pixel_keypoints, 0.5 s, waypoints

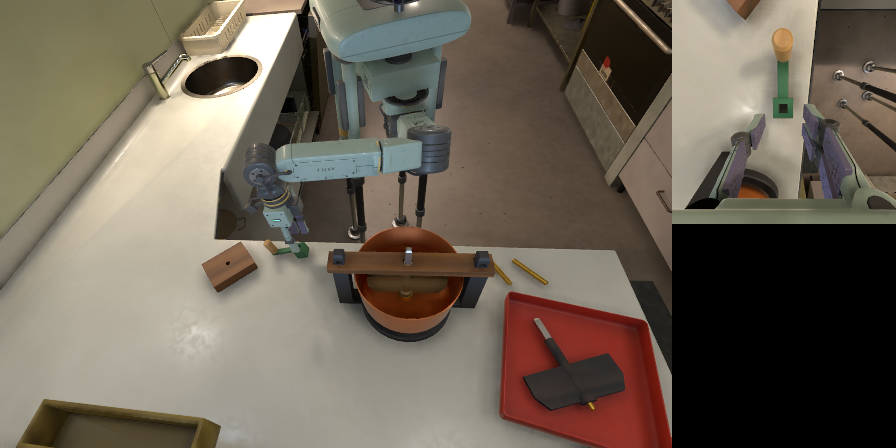R -102 34 894, 21 63 75, 12 -78 62, 48. Base. Camera 1672, -12 -63 -77

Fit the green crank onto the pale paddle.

R450492543461550540465519538 B500500500
